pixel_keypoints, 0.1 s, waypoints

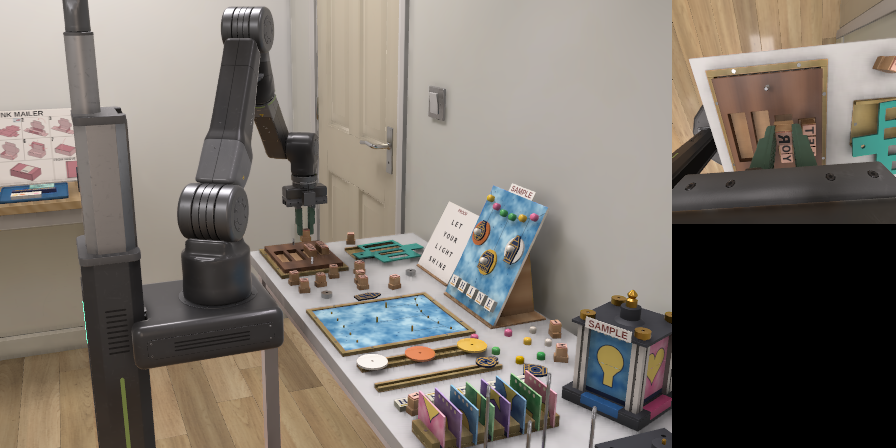R -82 16 1990, 1 96 28, 94 -10 32, 19. Base. Camera 653, -1 -96 -28

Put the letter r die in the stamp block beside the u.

R468452502466518503473516500 B500500500
